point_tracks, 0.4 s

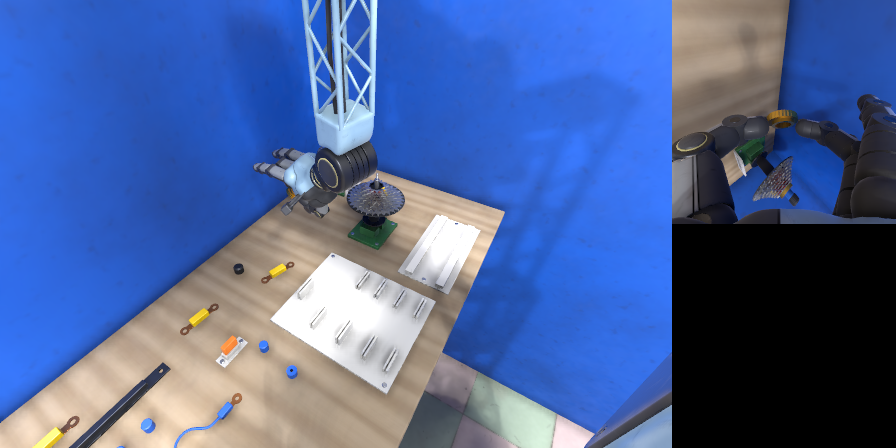R -102 -81 835, -43 9 90, -62 -75 -23, 30, tips 0 -30 158, 30 99 175, 0 24 160, -30 95 176. Camera 597, -1 -75 -66
0: (311.7, 180.5, 0.727)
1: (300.4, 198.0, 0.841)
2: (287.1, 182.3, 0.829)
3: (0.000, -0.030, 0.158)
4: (0.030, 0.099, 0.175)
5: (0.000, 0.024, 0.160)
6: (-0.030, 0.095, 0.176)

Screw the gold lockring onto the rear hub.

0: (311.5, 189.2, 0.728)
1: (295.6, 200.4, 0.839)
2: (291.4, 186.5, 0.834)
3: (0.000, -0.025, 0.156)
4: (0.030, 0.096, 0.176)
5: (0.000, 0.018, 0.157)
6: (-0.030, 0.094, 0.176)
